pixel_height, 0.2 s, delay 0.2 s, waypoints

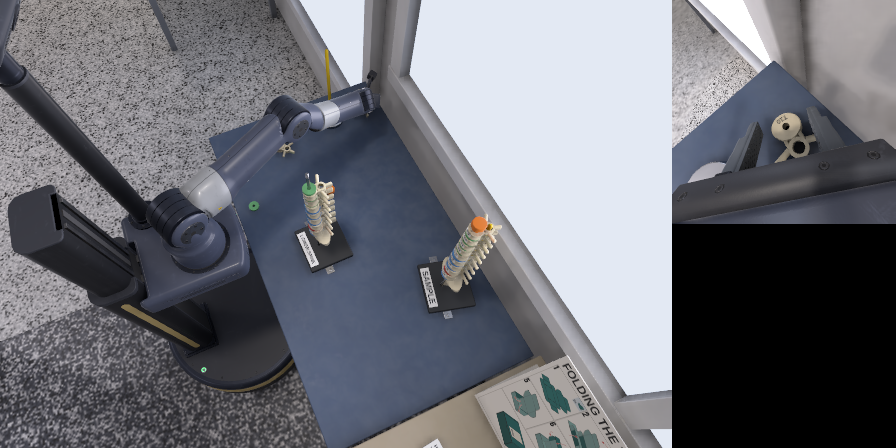R 60 1248 1072, 5 74 67, 100 0 -7, 57. Base. Camera 1287, -3 91 42, 100 3 0

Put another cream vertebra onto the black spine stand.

R362101023500500500501 B500500500
